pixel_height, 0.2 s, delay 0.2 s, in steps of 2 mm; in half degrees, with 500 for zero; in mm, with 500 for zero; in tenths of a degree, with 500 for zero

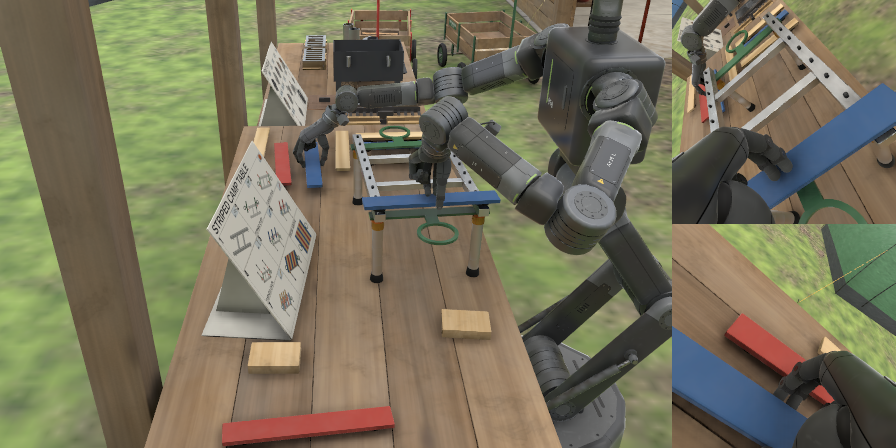R -83 880 1878, -2 100 0, -100 -2 -7, 40, tips 16 19 124, 24 74 126, 7 74 125, -10 43 56, -22 42 51. L 204 677 1267, 1 99 -11, 8 -11 -99, 58, tips 15 -10 125, 24 -83 125, 6 -83 126, -10 -40 66, -21 -39 59. Base. Camera 1717, -1 51 86, 100 1 0

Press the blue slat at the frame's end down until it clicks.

R312161419500500500485t501517496i498491498m500492498r500500500l501499501 L434204509500500500501t500500500i500500500m500499500r500500500l500500500 B500500500
